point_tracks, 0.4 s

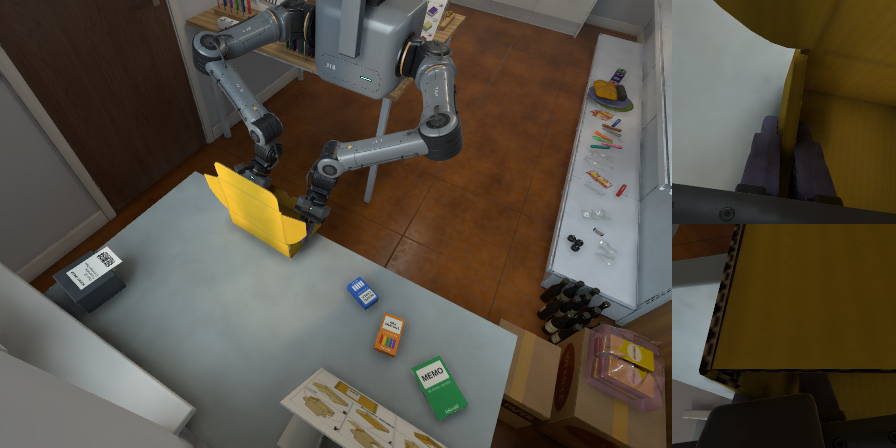R -308 -66 1162, -47 81 36, 82 55 -16, 25. L -107 41 1087, -37 87 34, -83 -47 30, 13. Base. Camera 1705, 6 -61 -79
0: (256.8, 172.2, 1.119)
1: (237.4, 199.4, 1.166)
2: (247.9, 206.7, 1.159)
10: (313.8, 201.8, 1.047)
11: (296.3, 233.5, 1.092)
12: (304.9, 238.6, 1.082)
base: (0.000, 0.000, 0.000)

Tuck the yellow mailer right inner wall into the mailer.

0: (256.6, 174.1, 1.129)
1: (237.6, 200.9, 1.176)
2: (247.1, 207.7, 1.170)
10: (313.7, 201.8, 1.048)
11: (296.9, 233.9, 1.092)
12: (304.3, 238.2, 1.084)
